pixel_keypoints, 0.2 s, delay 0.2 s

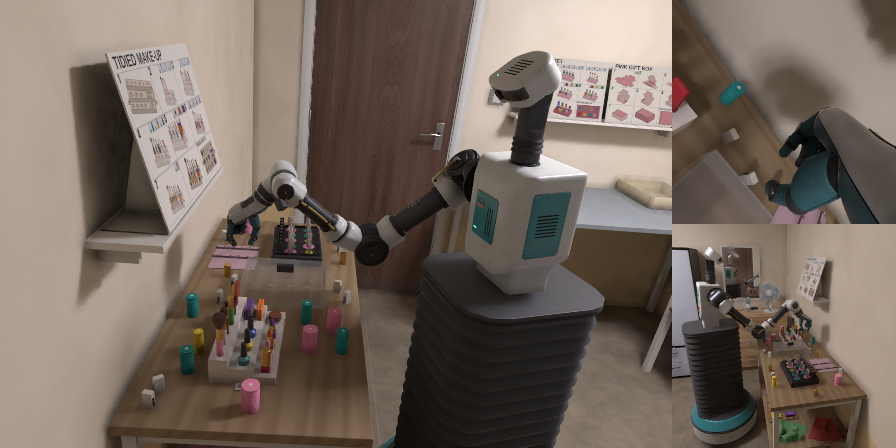R -261 49 1318, -12 83 54, -96 5 -28, 17, tips 15 25 125, 15 69 125, 6 43 74, -10 40 66, -21 39 60. Base. Camera 751, 8 -92 -39

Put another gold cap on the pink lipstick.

R407470499411525498401525500t500500500i500500500m500500500r500500500l500500499 B500454500
